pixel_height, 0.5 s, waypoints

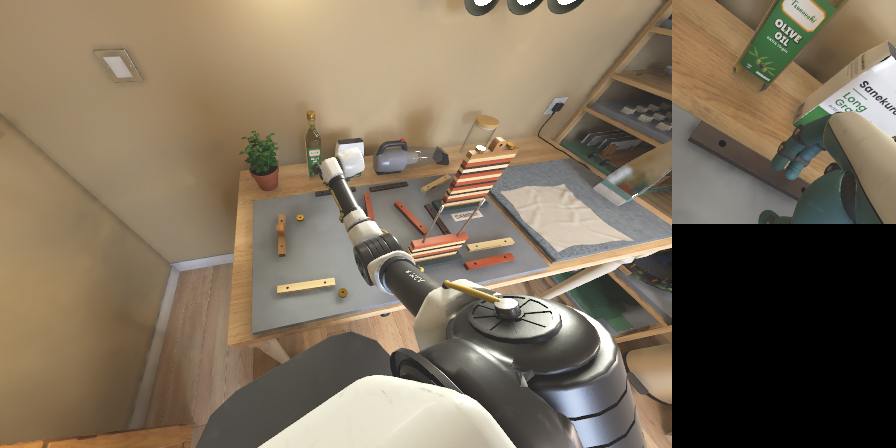R 19 594 659, 0 100 0, -15 0 99, 35, tips 15 22 124, 24 71 125, 7 72 125, -10 40 66, -22 40 59. Base. Head -29 49. Camera 666, 1 78 63, 100 -2 0

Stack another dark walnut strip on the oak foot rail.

R337188074500500500499t500500500r500500500l500500500 B518467530
